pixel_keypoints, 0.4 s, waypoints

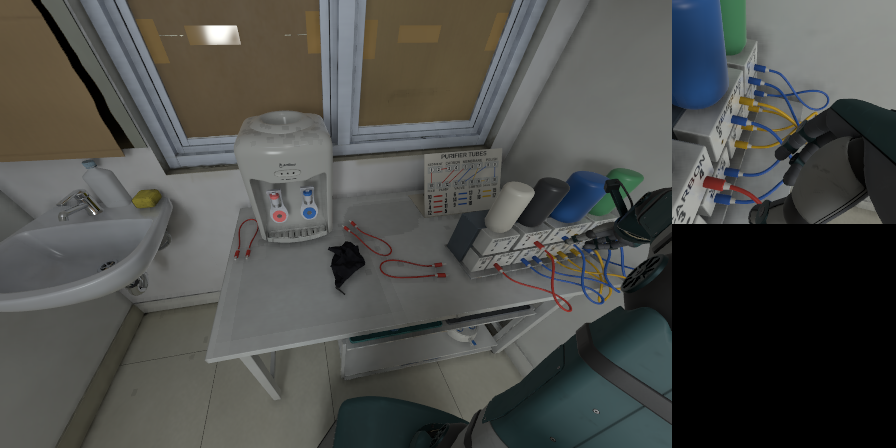R 648 49 589, -17 34 93, 98 16 12, 37, tips 15 16 126, 20 80 127, 5 56 116. Base. Camera 1397, 0 -75 -66

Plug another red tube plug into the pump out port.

R810504500728523497757529504t500472497i495526496m501487460 B500500500
